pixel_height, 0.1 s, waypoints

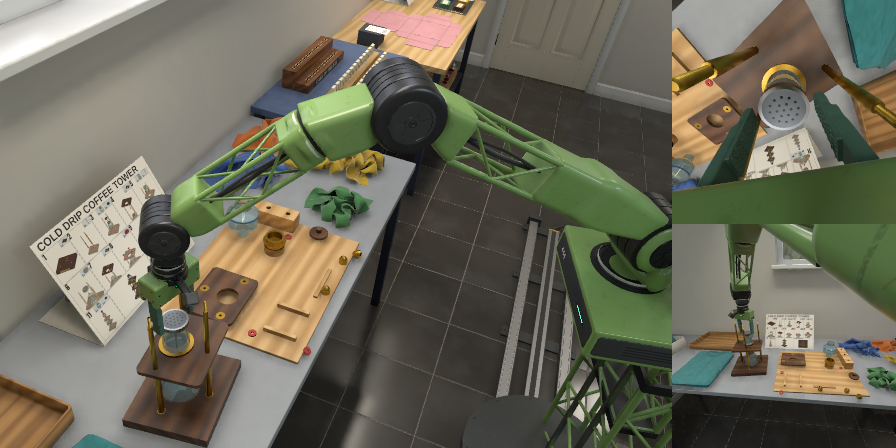R -231 932 810, 0 100 1, -57 0 -82, 68. Base. Camera 1189, 7 63 78, 99 -10 0

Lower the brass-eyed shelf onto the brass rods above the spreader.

R177306283500501500500 B500500500
